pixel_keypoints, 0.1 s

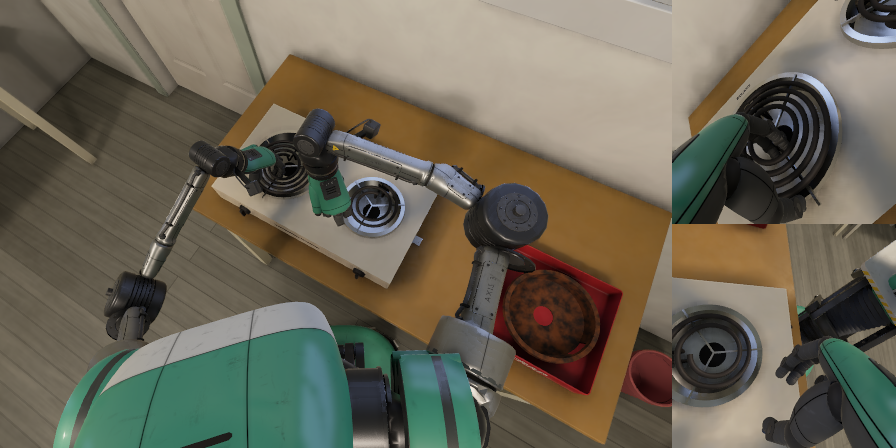R -4 -57 776, -9 0 100, 34 94 3, 46, tips 15 16 124, 24 77 126, 6 77 125, -10 40 66, -21 39 59. L -175 -112 906, -1 41 91, -66 68 -32, 48, tips 15 -15 124, 24 -80 125, 6 -76 125, -10 -40 61, -21 -39 55. Base. Camera 888, -6 -34 -94

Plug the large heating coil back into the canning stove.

R503453500491438500503483500t500500500i500500499m500500500r500500500l500500500 L424391498425442501439423495t503468493i499516498m500514496r500500498l500500499 B500500500
